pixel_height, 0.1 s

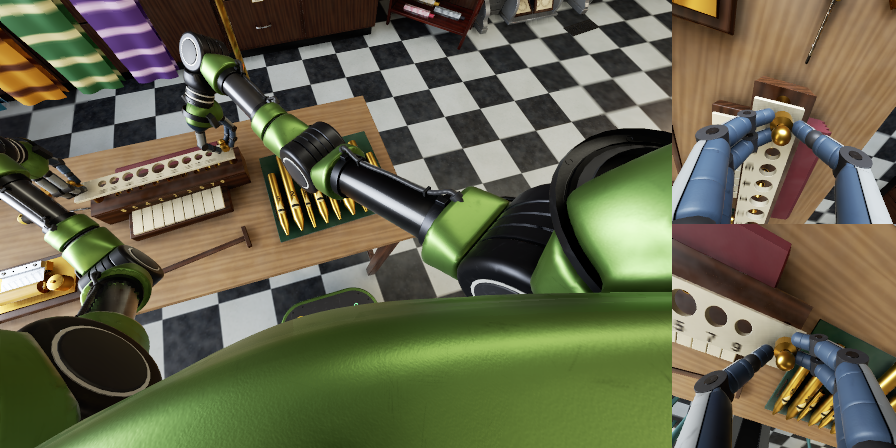R -323 602 484, 0 100 0, 65 0 76, 19, tips 0 -20 145, 12 16 147, -12 17 147. L -698 603 352, 1 100 0, -49 0 87, 17, tips 0 17 144, 12 -18 146, -12 -16 146. Base. Head -16 68. Camera 751, 0 93 37, 100 0 0

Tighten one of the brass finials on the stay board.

R222143149500554500483t500505498i500495498m500494497 L074184148500554501484t500493497i500507497m500506498 B500500500
